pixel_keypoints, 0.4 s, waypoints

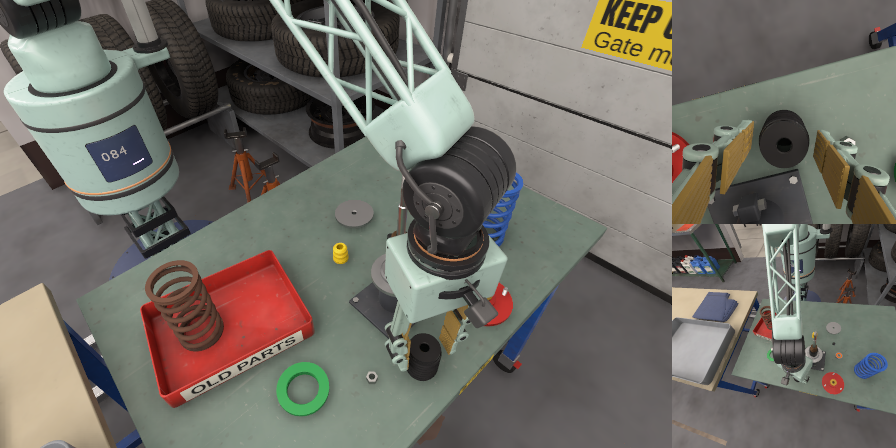R 143 196 633, 6 70 71, -95 26 -18, 71. Camera 665, -6 -70 -71

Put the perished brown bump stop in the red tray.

R597560423
